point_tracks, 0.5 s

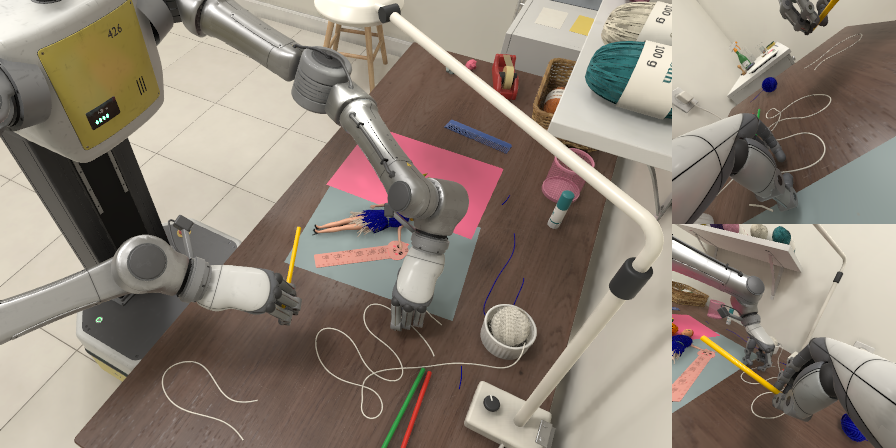R -87 130 820, 37 45 81, 92 -4 -40, 3, tips 17 41 134, 24 60 135, 6 60 135, -11 56 132. L 123 172 941, -2 69 72, 33 -68 66, 9, tips 17 -33 122, 18 -69 124, 7 -47 80, -11 -44 71. Camera 833, 0 -65 -76
0: (243.2, 275.7, 0.722)
1: (275.3, 302.5, 0.824)
2: (287.6, 302.9, 0.815)
3: (0.017, 0.041, 0.134)
4: (0.024, 0.060, 0.135)
5: (0.006, 0.060, 0.135)
6: (-0.011, 0.056, 0.132)
10: (408.9, 275.5, 0.855)
11: (402.7, 308.8, 0.951)
12: (398.9, 321.2, 0.932)
13: (0.017, -0.033, 0.122)
14: (0.018, -0.069, 0.124)
15: (0.007, -0.047, 0.080)
16: (-0.011, -0.044, 0.071)

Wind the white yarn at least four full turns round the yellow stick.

0: (243.2, 275.7, 0.722)
1: (276.1, 302.5, 0.824)
2: (286.8, 302.8, 0.816)
3: (0.015, 0.055, 0.129)
4: (0.024, 0.052, 0.132)
5: (0.006, 0.055, 0.132)
10: (408.0, 274.5, 0.855)
11: (401.9, 308.0, 0.951)
12: (398.1, 320.1, 0.933)
